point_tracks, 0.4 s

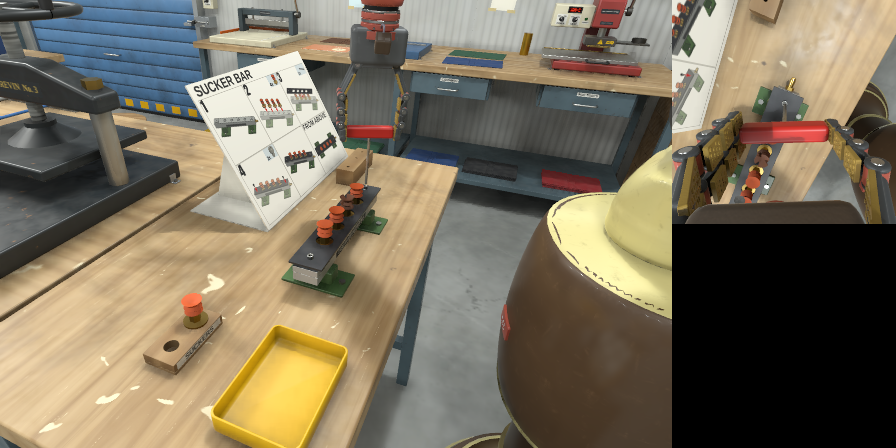R 64 -176 778, -5 85 53, 100 2 5, 89. Camera 445, 2 -85 -53
0: (375.1, 62.7, 0.715)
1: (340.2, 128.8, 0.775)
2: (397.4, 130.7, 0.781)

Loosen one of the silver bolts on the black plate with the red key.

0: (373.7, 63.4, 0.713)
1: (352.7, 122.4, 0.811)
2: (384.2, 138.4, 0.746)
